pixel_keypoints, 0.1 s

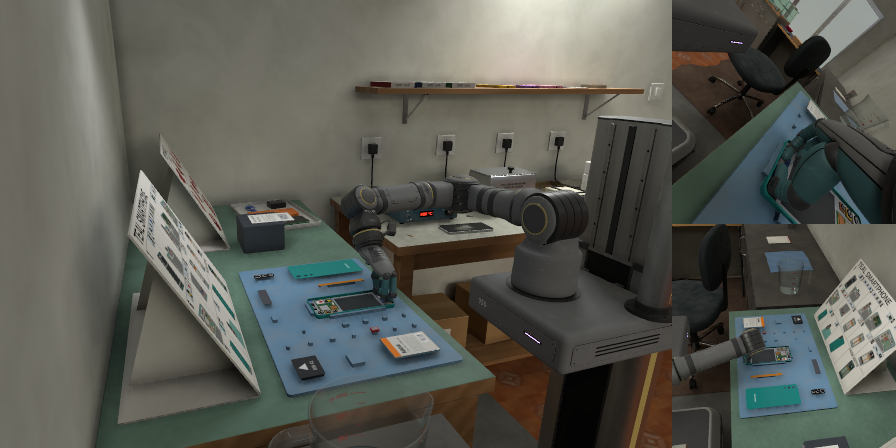R 98 160 1000, 0 97 25, 35 24 -91, 0, tips 14 30 88, 16 49 88, 6 37 58. Base. Camera 452, 1 -95 -30

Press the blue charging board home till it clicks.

R548535500543614504549621499t501495503i499505505m499499504 B500500500
